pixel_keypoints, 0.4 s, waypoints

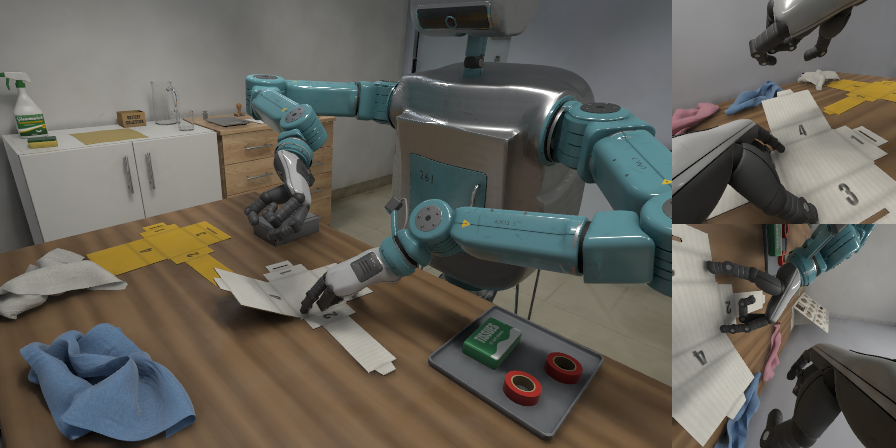R -121 13 621, -67 72 -20, 57 33 -75, 30, tips 16 16 107, 16 79 108, 6 43 73. L -9 129 682, -33 58 74, 83 -20 52, 56, tips 18 2 125, 17 -95 126, 6 -44 73. Base. Camera 408, 3 -91 -40

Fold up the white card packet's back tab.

R471428494410500497426519492t500500500i500500500m500500500 L520563508511607504477626508t497499500i498501500m500500500 B500499500
